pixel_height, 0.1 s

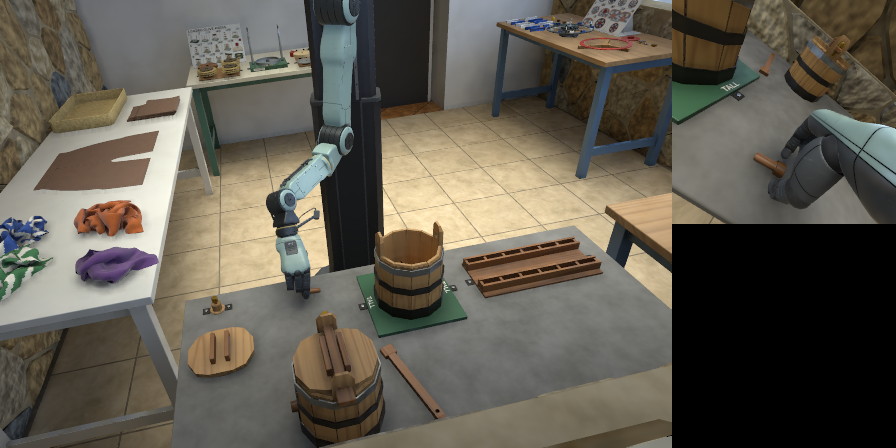R -169 914 1031, 1 100 0, 21 0 -98, 23, tips 19 26 148, 20 85 150, 8 52 89, -13 48 79. Base. Camera 935, -4 56 83, 100 8 0

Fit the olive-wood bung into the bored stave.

R301287022506501474501t501500500i500500499m500500500r500500500 B500500500
